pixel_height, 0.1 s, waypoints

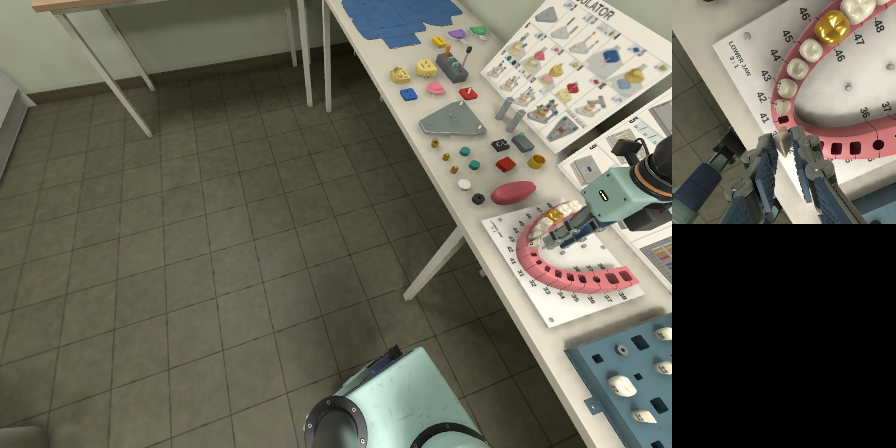R 442 485 239, 0 100 0, 100 0 7, 16. Base. Camera 614, 0 87 49, 100 0 0

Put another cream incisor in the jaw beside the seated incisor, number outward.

R551244102500500500495 B500500500
